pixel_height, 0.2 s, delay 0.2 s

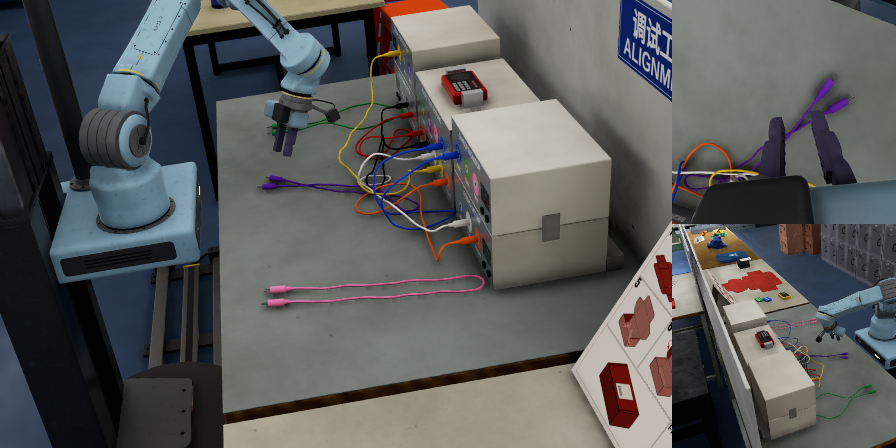R -195 781 1639, -32 92 -25, -63 -1 78, 24. Base. Camera 889, -6 51 86, 99 11 0

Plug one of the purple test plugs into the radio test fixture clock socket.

R273158078500578502500 B500500500
